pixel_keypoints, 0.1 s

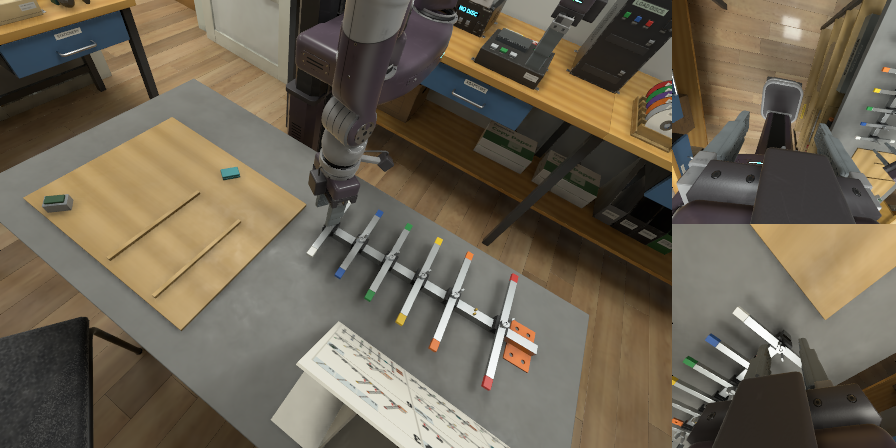R -17 -28 648, -16 57 81, -41 -78 47, 42. L 429 -359 664, -16 56 81, -55 64 -54, 94. Base. Camera 593, 16 -56 -81

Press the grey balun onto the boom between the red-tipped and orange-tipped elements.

R480411487479492489468458489 L746147499695259499707231499 B500500500
